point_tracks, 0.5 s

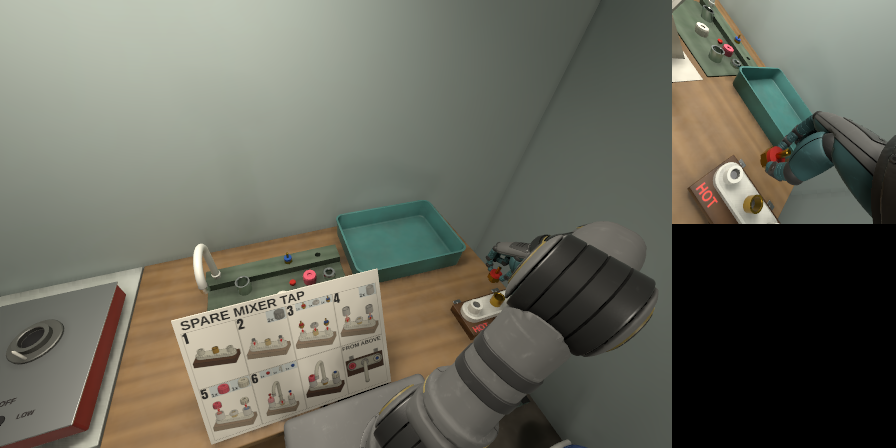R 382 114 668, 0 74 68, -50 -59 64, 11, tips 13 23 104, 13 54 105, 5 38 52. Base. Camera 759, 0 -73 -68
0: (518.1, 235.3, 0.587)
1: (501.4, 275.7, 0.659)
2: (490.3, 266.6, 0.678)
3: (0.013, 0.023, 0.104)
4: (0.013, 0.054, 0.105)
5: (0.005, 0.038, 0.052)
base: (0.000, 0.000, 0.000)

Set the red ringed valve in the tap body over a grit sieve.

0: (514.1, 241.3, 0.600)
1: (496.2, 278.6, 0.675)
2: (489.1, 272.8, 0.688)
3: (0.015, 0.036, 0.100)
4: (0.015, 0.040, 0.100)
